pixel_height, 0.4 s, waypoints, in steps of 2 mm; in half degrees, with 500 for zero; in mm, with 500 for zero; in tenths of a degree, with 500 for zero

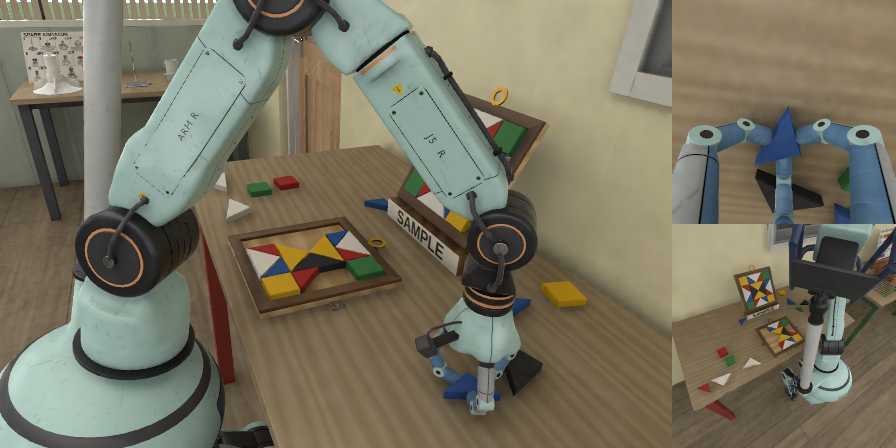R 194 499 464, 0 100 0, 4 0 100, 28, tips 0 -22 131, 19 11 131, -19 11 132. Base. Camera 1323, 1 47 88, 100 -2 0

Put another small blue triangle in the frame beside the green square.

R470381420500500500485t500504498i494497497m507496497 B500500500
